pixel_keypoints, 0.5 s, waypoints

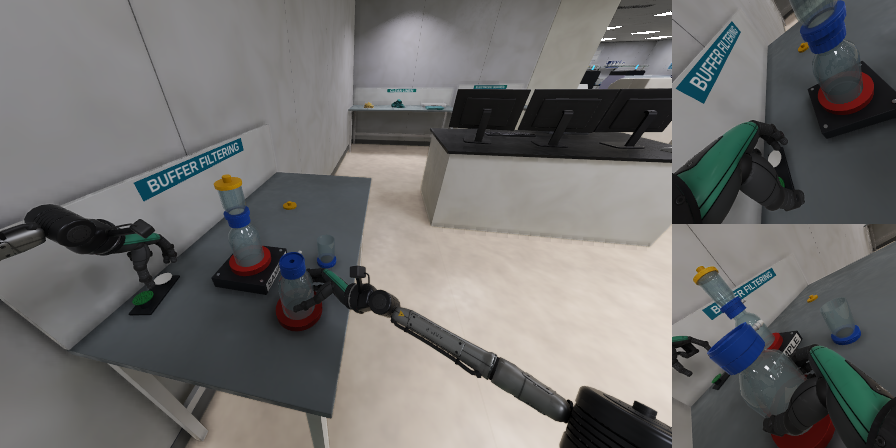R -95 175 574, -93 37 8, -14 -54 83, 78, tips 15 1 125, 21 94 126, 4 94 125, -12 95 122, -27 89 109. L -434 113 553, 2 85 52, 10 52 -85, 70, tips 16 -4 125, 24 -89 125, 6 -88 125, -10 -41 66, -22 -39 60. Base. Camera 533, -1 -83 -55

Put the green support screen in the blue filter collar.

R505576500462620512462582490t499529498i499483501m500491500r500495501l500502500 L272527550305591588291572514t500500500i500499500m500500500r500500500l500500500 B500500500
